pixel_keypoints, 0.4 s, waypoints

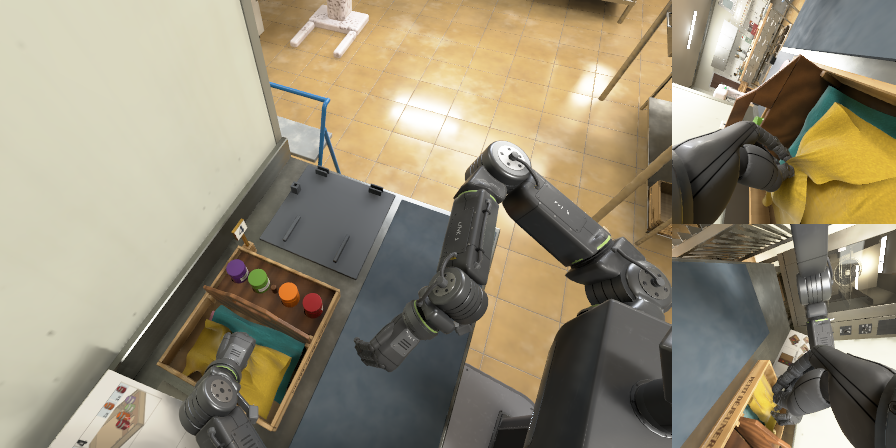R 62 229 638, -50 22 83, -47 74 -48, 0, tips 12 37 103, 18 44 105, 3 41 105, -10 42 103, -23 43 92. L -207 282 761, -27 36 89, -36 82 -45, 0, tips 13 -38 102, 18 -49 105, 1 -45 104, -11 -42 102, -24 -44 92. Base. Camera 857, -3 -52 -85

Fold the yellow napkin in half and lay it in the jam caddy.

R576693501535675503529693499t500502500i500498499m500499499r500500500l500500500 L402698484399705488404691487t508459464i497530483m503510494r500500500l500499500 B500500500
